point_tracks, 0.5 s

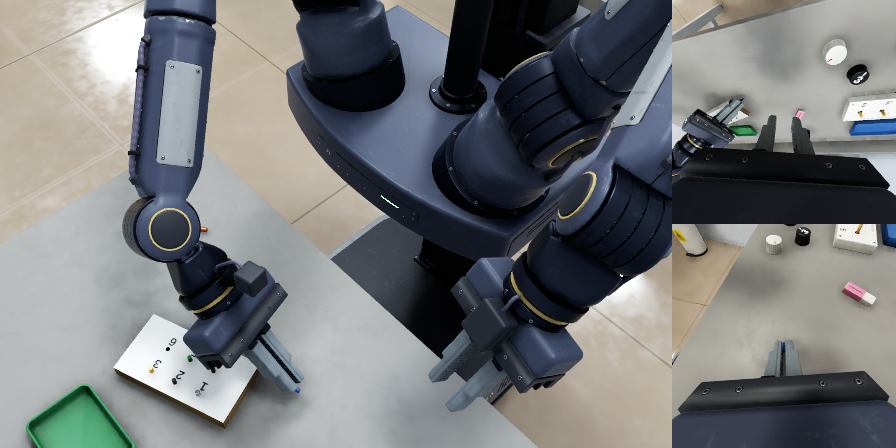R -54 174 806, 56 76 32, -49 62 -61, 4. L 109 151 671, -48 69 54, 43 72 -54, 22. Camera 777, 0 -61 -79
0: (221.7, 299.7, 0.767)
1: (292.7, 369.2, 0.813)
2: (281.4, 385.1, 0.798)
10: (531.4, 303.4, 0.606)
11: (463.0, 403.1, 0.659)
12: (439.9, 365.7, 0.682)

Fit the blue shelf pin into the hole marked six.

0: (210.2, 278.9, 0.728)
1: (260.7, 352.0, 0.798)
2: (254.5, 365.6, 0.783)
10: (531.1, 303.3, 0.606)
11: (462.8, 403.1, 0.660)
12: (439.7, 365.7, 0.682)
